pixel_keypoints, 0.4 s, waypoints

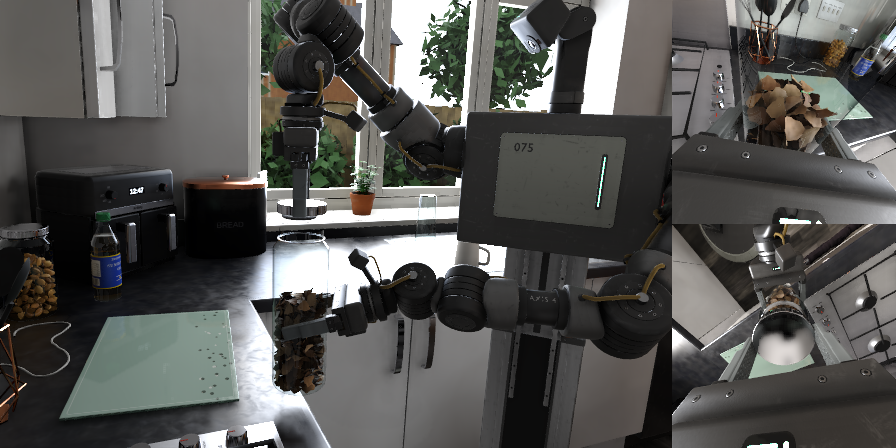R -55 -31 779, -3 98 20, 1 20 -98, 77. L -69 161 820, -96 25 10, 5 -20 98, 91. Camera 473, 4 -98 -20

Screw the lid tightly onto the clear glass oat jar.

R467369504467476498464490510 L528615500463623494455657506
